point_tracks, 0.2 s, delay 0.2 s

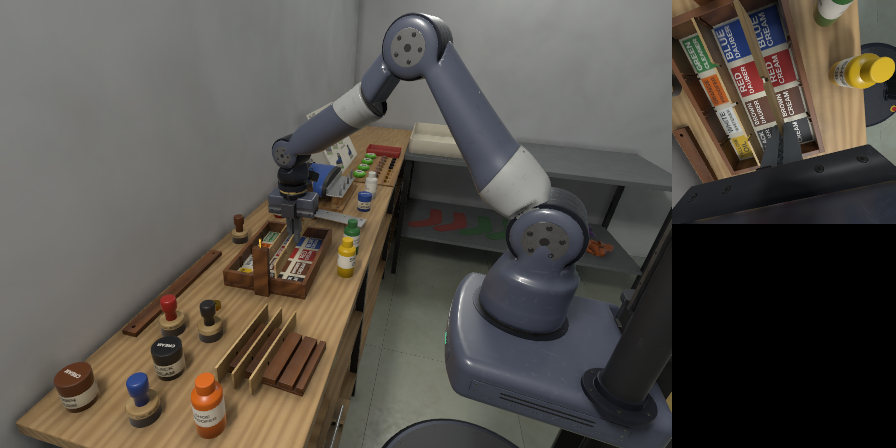R -104 33 930, -3 87 49, 97 13 -18, 3. Base. Camera 564, 5 -89 -45
0: (292.3, 192.7, 0.871)
1: (289.2, 235.6, 0.933)
2: (298.1, 236.9, 0.928)
base: (0.000, 0.000, 0.000)

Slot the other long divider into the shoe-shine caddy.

0: (292.9, 189.3, 0.922)
1: (290.5, 230.0, 0.984)
2: (297.9, 231.0, 0.981)
